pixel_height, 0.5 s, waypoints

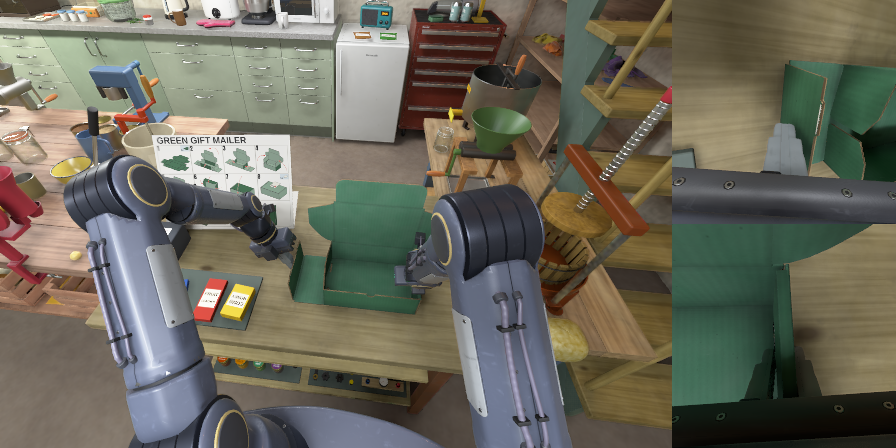R 220 715 460, 17 88 44, 98 -14 -10, 18. L -125 690 498, 42 91 -5, 90 -42 -11, 0. Base. Head 11 47. Camera 740, 0 73 69, 100 0 0

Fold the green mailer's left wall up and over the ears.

R410281013501499500497 L295261061504500510500 B500500500
